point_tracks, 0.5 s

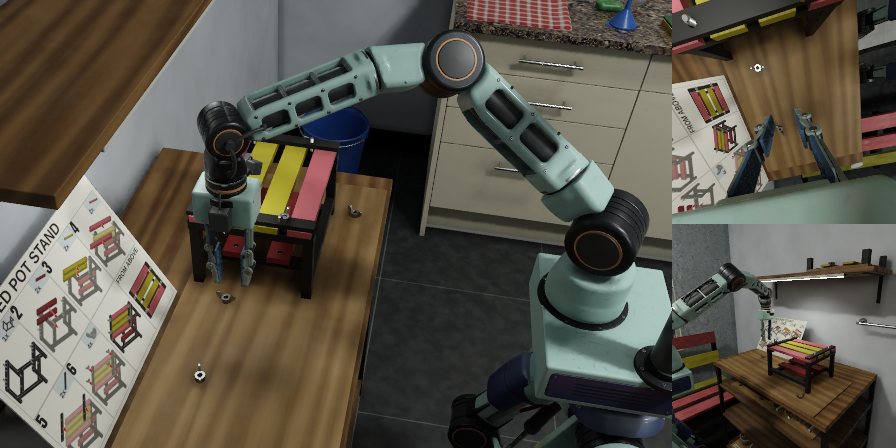R -177 80 1264, -4 77 64, 99 13 -9, 36. Base. Camera 1064, 5 -77 -64
0: (227.3, 215.2, 1.188)
1: (214.6, 268.0, 1.266)
2: (246.8, 272.7, 1.261)
base: (0.000, 0.000, 0.000)

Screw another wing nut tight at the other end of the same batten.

0: (193.5, 284.4, 1.176)
1: (181.8, 340.3, 1.243)
2: (214.5, 331.5, 1.262)
